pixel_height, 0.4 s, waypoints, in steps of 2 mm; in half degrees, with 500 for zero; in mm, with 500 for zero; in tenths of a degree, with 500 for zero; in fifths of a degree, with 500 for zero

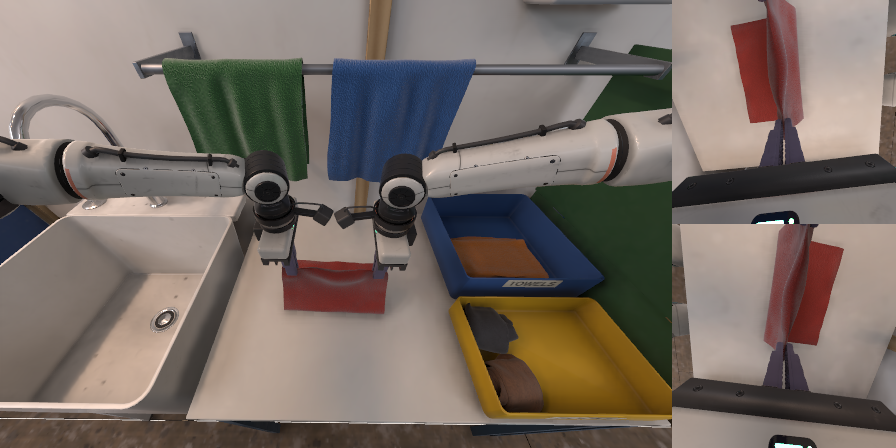R 97 442 285, 1 100 7, 2 -7 100, 5. L -102 442 296, 0 100 6, -2 6 -100, 5. Base. Head 0 45. Camera 1357, 0 71 71, 100 0 0

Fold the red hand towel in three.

R374265443498500500499 L295261443498500500501 B500500500 E501500
